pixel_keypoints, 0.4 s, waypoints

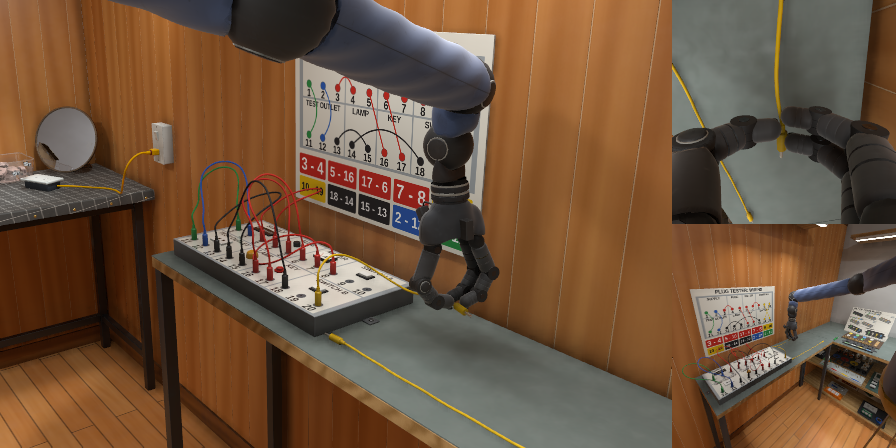R 194 133 1148, 8 96 25, 90 -18 40, 1, tips 0 -14 159, 15 6 160, -15 12 160. Base. Camera 546, 1 -95 -30

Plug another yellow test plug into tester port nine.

R613472462594564498603562495t500505497i500496498m500495498 B500500500
